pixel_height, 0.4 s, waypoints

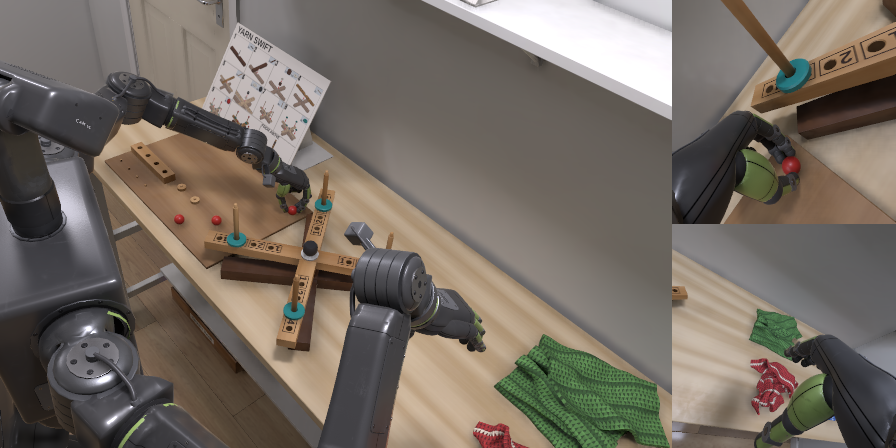R 188 657 481, 0 100 0, 89 0 45, 96, tips 15 -12 123, 21 106 124, 4 106 125, -13 107 122, -28 104 102. L -20 993 1138, 0 100 1, -95 0 -30, 17, tips 15 -29 124, 24 -61 125, 6 -60 125, -10 -40 62, -21 -39 56. Base. Camera 1023, 6 67 74, 100 -9 0

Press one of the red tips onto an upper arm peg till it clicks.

R426344366 L292204038500499499484t501489497i499507498m500504498r500499496l500499497 B500500500
